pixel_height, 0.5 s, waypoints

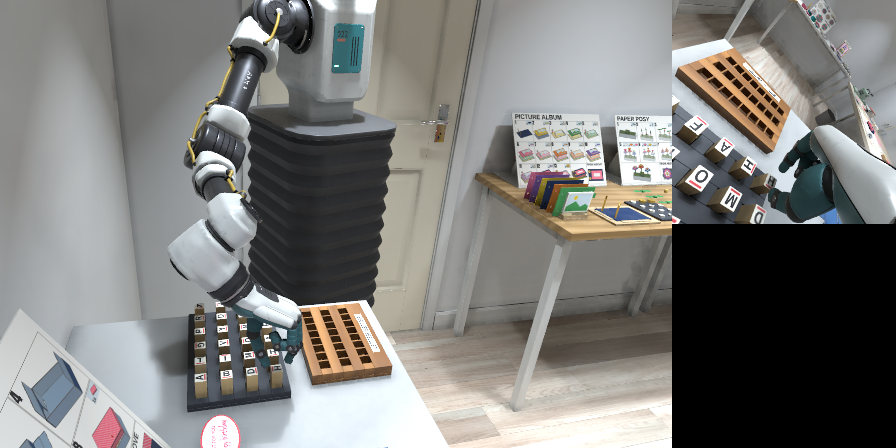R -57 524 621, 9 98 -16, 96 -4 26, 12, tips 15 28 125, 15 65 125, 6 44 74, -10 40 66, -22 39 60. Base. Camera 578, 3 41 91, 100 -7 0

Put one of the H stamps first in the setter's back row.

R275368030500500500492t500506500i500495500m500500500r500500500l500500501 B500500500
